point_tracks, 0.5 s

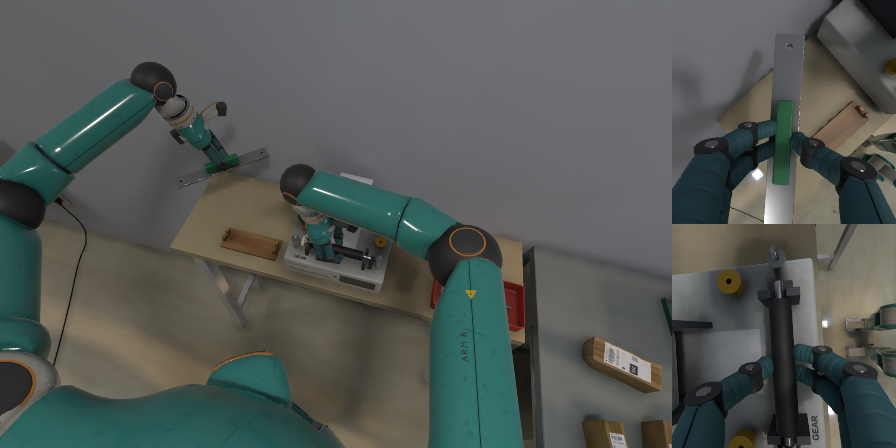R 2 56 802, 27 54 80, -28 84 -47, 15, tips 0 -17 144, 12 16 146, -12 15 146. L -271 -151 824, 21 41 89, 50 73 -46, 9, tips 0 13 145, 12 -14 146, -12 -14 146. Base. Camera 1586, 4 -55 -84
0: (319.5, 219.0, 0.706)
1: (337.8, 240.9, 0.810)
2: (333.5, 254.3, 0.794)
3: (0.000, -0.017, 0.144)
4: (0.012, 0.016, 0.146)
5: (-0.012, 0.015, 0.146)
10: (190.7, 125.7, 0.718)
11: (222.3, 163.1, 0.817)
12: (218.0, 155.1, 0.831)
13: (0.000, 0.013, 0.145)
14: (0.012, -0.014, 0.146)
15: (-0.012, -0.014, 0.146)
base: (0.000, 0.000, 0.000)

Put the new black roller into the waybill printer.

0: (319.6, 222.1, 0.715)
1: (337.9, 242.4, 0.820)
2: (333.1, 257.5, 0.801)
3: (0.000, -0.020, 0.145)
4: (0.012, 0.019, 0.146)
5: (-0.012, 0.018, 0.146)
10: (190.3, 125.4, 0.716)
11: (221.4, 161.6, 0.818)
12: (218.4, 156.1, 0.827)
13: (0.000, -0.017, 0.128)
14: (0.012, 0.016, 0.131)
15: (-0.012, 0.016, 0.129)
